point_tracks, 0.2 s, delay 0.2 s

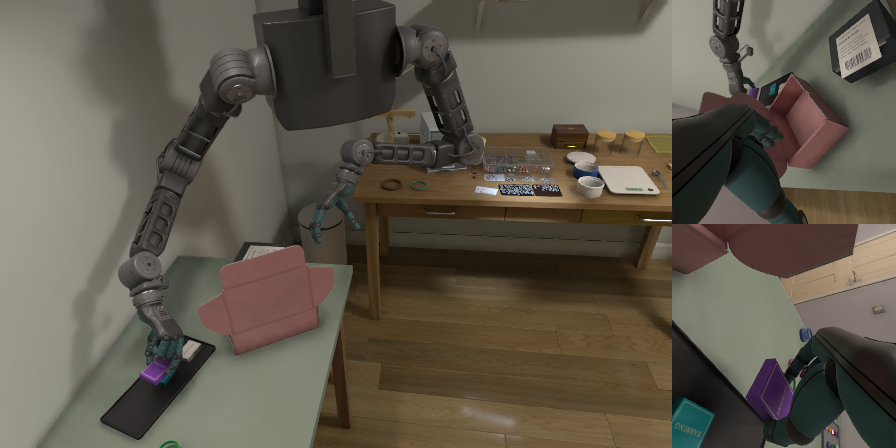R -399 321 1061, -21 98 5, 88 21 -43, 29, tips 15 15 124, 15 75 125, 6 45 63, -10 42 56. L 3 22 1267, 24 95 18, 92 -28 27, 96, tips 15 12 123, 21 -106 124, 4 -106 125, -13 -107 122. Base. Camera 925, -7 -83 -55
0: (170.0, 313.1, 1.055)
1: (152.1, 360.3, 1.072)
2: (167.6, 367.7, 1.051)
3: (0.015, 0.015, 0.124)
4: (0.015, 0.075, 0.125)
5: (0.006, 0.045, 0.063)
6: (-0.010, 0.042, 0.056)
10: (325.2, 188.5, 1.246)
11: (355.4, 225.2, 1.283)
12: (316.1, 237.4, 1.251)
13: (0.015, 0.012, 0.123)
14: (0.021, -0.106, 0.124)
15: (0.004, -0.106, 0.125)
16: (-0.013, -0.107, 0.122)
base: (0.000, 0.000, 0.000)

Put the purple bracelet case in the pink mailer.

0: (172.9, 282.2, 1.122)
1: (163.0, 330.9, 1.127)
2: (175.5, 332.8, 1.118)
3: (0.016, 0.034, 0.121)
4: (0.017, 0.057, 0.121)
6: (-0.010, 0.043, 0.056)
10: (325.2, 188.6, 1.246)
11: (355.3, 225.2, 1.283)
12: (316.1, 237.5, 1.252)
